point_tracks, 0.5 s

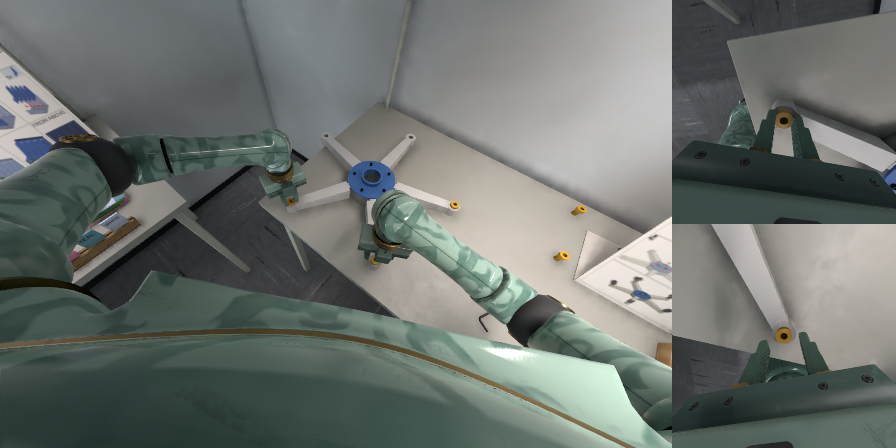R 107 82 575, -1 46 89, 98 18 -9, 42. L -139 -73 684, 1 46 89, 88 -42 21, 23. Base. Camera 617, 0 -46 -89
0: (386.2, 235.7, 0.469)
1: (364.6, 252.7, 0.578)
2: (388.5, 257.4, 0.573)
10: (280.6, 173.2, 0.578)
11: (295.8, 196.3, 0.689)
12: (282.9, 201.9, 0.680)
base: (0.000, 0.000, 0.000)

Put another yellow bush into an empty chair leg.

0: (386.1, 235.6, 0.469)
1: (364.5, 252.5, 0.578)
2: (388.4, 257.3, 0.573)
10: (280.5, 173.2, 0.578)
11: (298.6, 195.1, 0.691)
12: (279.9, 203.2, 0.678)
base: (0.000, 0.000, 0.001)
